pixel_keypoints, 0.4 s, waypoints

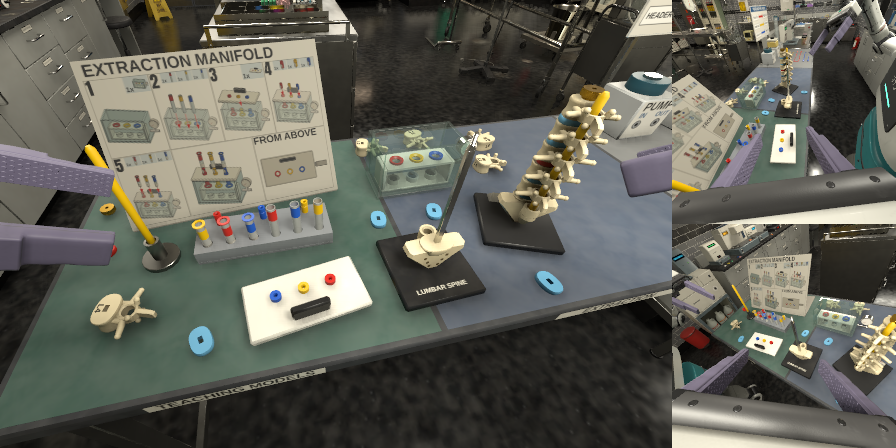R 255 -46 244, -63 18 76, 73 -20 65, 128. L -190 -11 238, 74 12 66, 48 59 -65, 80. Base. Head 5 46. Camera 442, 0 -69 -72

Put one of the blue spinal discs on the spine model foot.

R943299501 L225378926375495811374424742
